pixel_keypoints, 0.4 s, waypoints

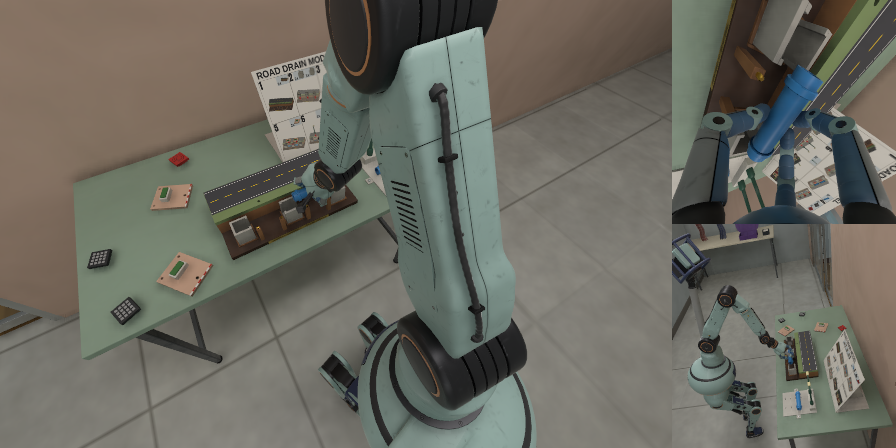R -72 -108 792, -30 3 95, -40 -91 -10, 23, tips 0 -26 147, 12 12 143, -12 12 143. Base. Camera 704, 0 -55 -84

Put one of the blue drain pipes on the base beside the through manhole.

R485436512477453510473439511t500513495i495492496m506492496 B500500500
